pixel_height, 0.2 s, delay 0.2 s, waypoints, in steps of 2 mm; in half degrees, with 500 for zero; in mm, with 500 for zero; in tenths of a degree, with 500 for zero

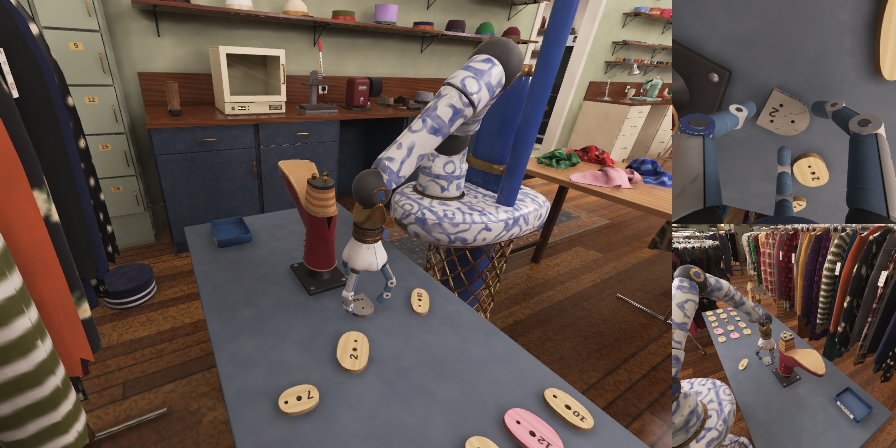R 74 465 564, -1 100 -1, 47 0 -88, 72, tips 0 -44 147, 37 22 147, -38 22 147. Base. Camera 1257, 2 46 89, 100 -4 0

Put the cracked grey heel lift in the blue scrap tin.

R359300389500501500488t500503500i498499500m503498500 B500500500
